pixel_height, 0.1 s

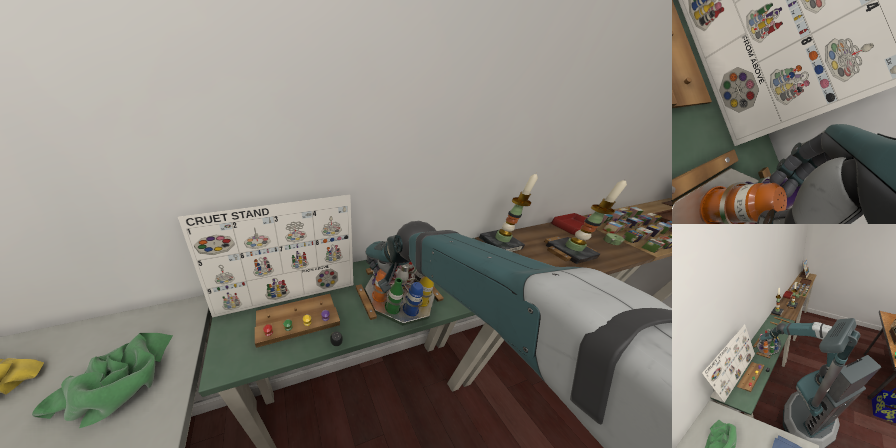R 130 453 440, 28 95 16, -54 1 84, 24, tips 15 28 125, 24 68 125, 7 67 126. Base. Camera 570, 0 55 83, 100 0 0

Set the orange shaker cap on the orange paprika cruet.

R382271118500500500486t500504499i500498499m500498499 B500500500
